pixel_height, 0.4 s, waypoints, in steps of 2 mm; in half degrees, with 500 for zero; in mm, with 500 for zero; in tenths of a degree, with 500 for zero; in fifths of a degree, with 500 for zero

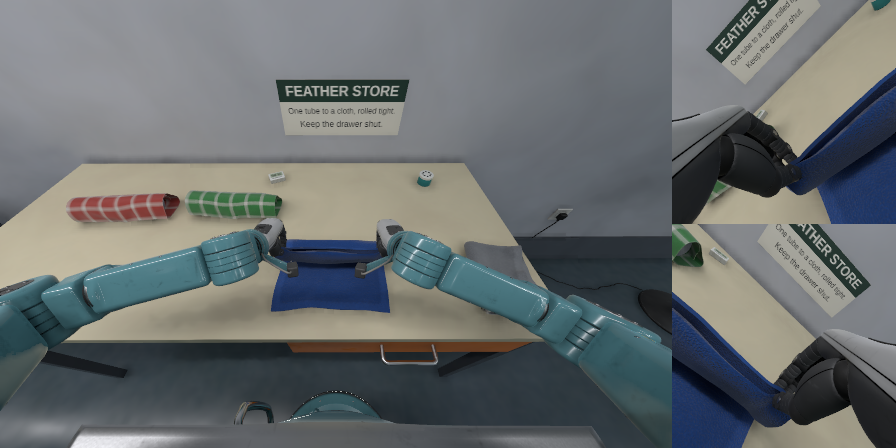R 111 460 317, 0 99 17, 1 -17 99, 0, tips 10 43 122, 18 57 125, 4 57 125. L -140 460 319, 0 99 17, -1 17 -99, 0, tips 18 -42 123, 22 -58 126, 4 -54 124. Base. Head 0 49. Camera 1371, 0 75 66, 100 0 0

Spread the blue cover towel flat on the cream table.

R380264444500500500500t509525488i502481491m501490495 L279263444500500500500t501473486i498521490m500506496 B500500500 E502499
